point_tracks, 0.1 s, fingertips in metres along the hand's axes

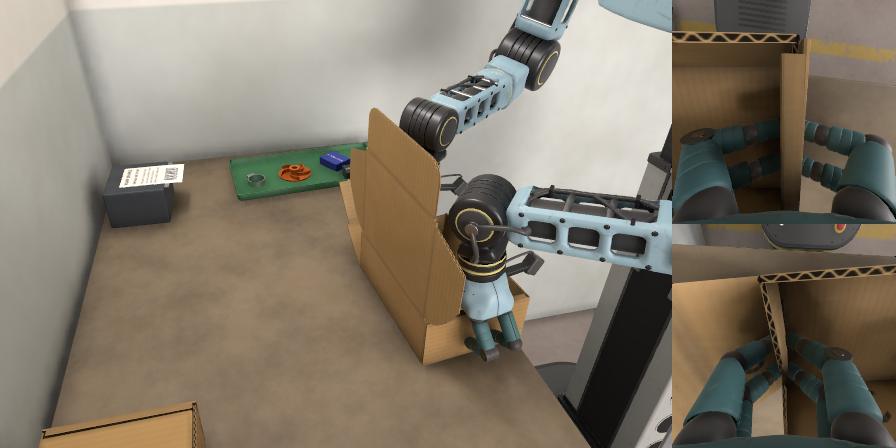R 115 38 895, -10 85 52, 28 53 -80, 0, tips 18 -6 131, 19 7 130, -19 7 130, -19 -7 130. L 197 166 733, 11 83 55, 33 49 -81, 5, tips 19 13 107, 19 -9 106, -19 -8 105, -19 12 104. Base. Camera 554, -1 -83 -55
0: (415.5, 183.1, 0.832)
1: (400.4, 242.1, 0.903)
2: (404.9, 248.7, 0.887)
3 thumb: (0.018, -0.006, 0.131)
4 index: (0.019, 0.007, 0.130)
5 middle: (-0.019, 0.007, 0.130)
6 ring: (-0.019, -0.007, 0.130)
10: (479.2, 275.7, 0.667)
11: (480.7, 348.0, 0.723)
12: (470.9, 335.8, 0.744)
13 thumb: (0.019, 0.013, 0.107)
14 index: (0.019, -0.009, 0.106)
15 middle: (-0.019, -0.008, 0.105)
16 ring: (-0.019, 0.012, 0.104)
base: (0.000, 0.000, 0.000)

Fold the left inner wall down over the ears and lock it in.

0: (415.3, 184.3, 0.833)
1: (400.5, 243.0, 0.904)
2: (405.0, 249.6, 0.888)
3 thumb: (0.018, 0.006, 0.125)
4 index: (0.018, -0.014, 0.119)
5 middle: (-0.020, -0.010, 0.122)
6 ring: (-0.020, 0.011, 0.121)
10: (475.3, 283.9, 0.677)
11: (480.5, 356.5, 0.729)
12: (469.0, 342.3, 0.753)
13 thumb: (0.019, 0.016, 0.107)
14 index: (0.019, -0.013, 0.107)
15 middle: (-0.019, -0.012, 0.107)
16 ring: (-0.019, 0.014, 0.105)
